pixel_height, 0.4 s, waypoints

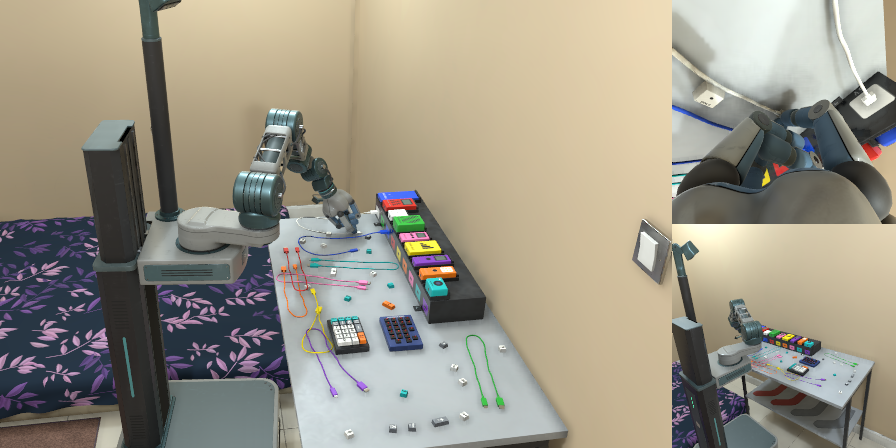R 79 1095 2072, 52 85 4, 85 -53 5, 0, tips 0 21 128, 8 0 152, 0 -19 96, -7 0 153. Base. Camera 1115, 1 46 89, 100 -2 0

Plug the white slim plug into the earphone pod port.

R352224034t500506493i483500488m500495502r517500488 B500500500
